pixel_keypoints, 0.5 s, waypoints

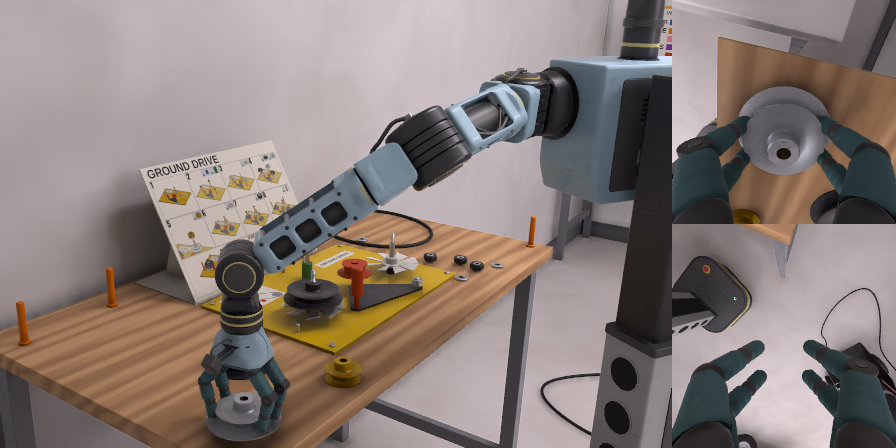R 734 -78 1761, -2 95 30, 27 -28 92, 39, tips 19 -28 131, 19 28 131, -19 28 131, -19 -28 131. L -135 271 1042, -2 95 30, -91 -14 38, 64, tips 20 40 130, 19 -41 131, -19 -41 131, -19 40 131. Base. Camera 608, 2 -95 -30

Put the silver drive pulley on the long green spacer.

R800381500795456500792448500i500500500m500500500r500499500 L419560548400662544440676550t499478497i501537491m501538491r501463491
